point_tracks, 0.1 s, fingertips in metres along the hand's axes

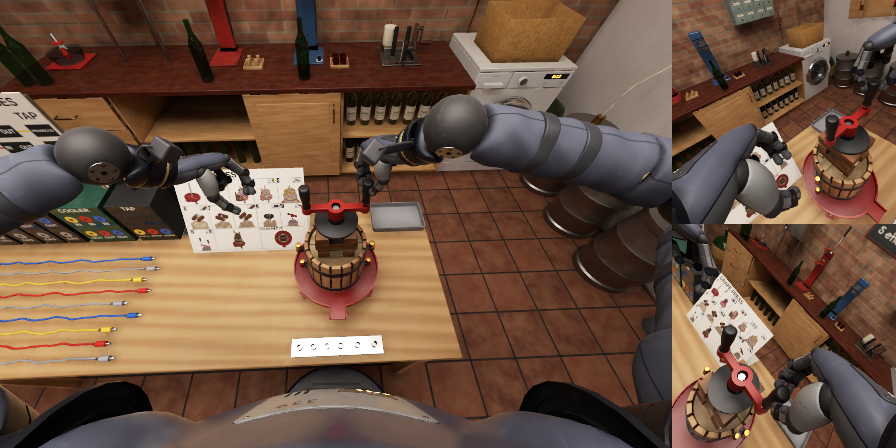R 68 -80 520, -9 58 81, -44 -75 49, 15, tips 15 32 124, 24 63 125, 6 61 125, -10 42 56, -22 41 51. L -189 -50 512, 40 61 68, -27 79 -55, 37, tips 15 -21 124, 23 -72 125, 6 -73 125, -10 -40 66, -22 -39 60. Base. Head 0 55. Camera 833, 0 -57 -82
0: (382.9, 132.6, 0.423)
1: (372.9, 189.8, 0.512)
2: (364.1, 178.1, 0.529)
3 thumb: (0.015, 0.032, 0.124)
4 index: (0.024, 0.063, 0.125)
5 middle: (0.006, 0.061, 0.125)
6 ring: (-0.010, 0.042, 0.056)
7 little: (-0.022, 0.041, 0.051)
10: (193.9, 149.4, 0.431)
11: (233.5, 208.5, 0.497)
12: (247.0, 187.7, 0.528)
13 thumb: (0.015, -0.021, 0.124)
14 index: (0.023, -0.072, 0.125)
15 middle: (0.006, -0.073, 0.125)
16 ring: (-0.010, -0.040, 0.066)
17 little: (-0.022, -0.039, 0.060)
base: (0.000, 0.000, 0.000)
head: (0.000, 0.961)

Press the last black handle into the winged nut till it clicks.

0: (382.1, 139.1, 0.433)
1: (370.4, 191.7, 0.525)
2: (365.4, 184.9, 0.535)
3 thumb: (0.017, 0.049, 0.119)
4 index: (0.023, 0.054, 0.123)
5 middle: (0.006, 0.054, 0.122)
7 little: (-0.021, 0.041, 0.051)
10: (194.0, 149.4, 0.431)
11: (233.6, 208.7, 0.497)
12: (247.2, 187.7, 0.528)
16 ring: (-0.010, -0.040, 0.065)
17 little: (-0.021, -0.039, 0.059)
